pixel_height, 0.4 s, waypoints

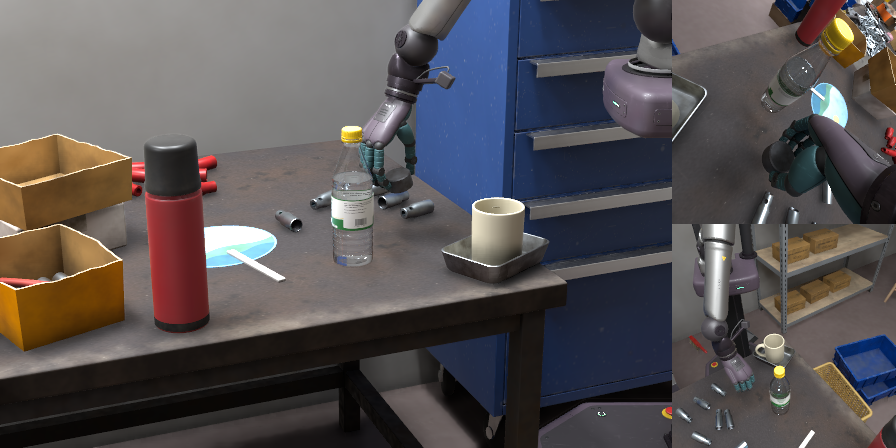R 101 622 1928, 22 96 15, -79 26 -55, 41, tips 15 18 124, 22 76 125, 4 74 125, -13 69 122, -27 71 110. Camera 737, -1 35 94, 100 1 0

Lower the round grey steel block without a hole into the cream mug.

R434172144534501453485t502516497i498490498m500494499l500500500
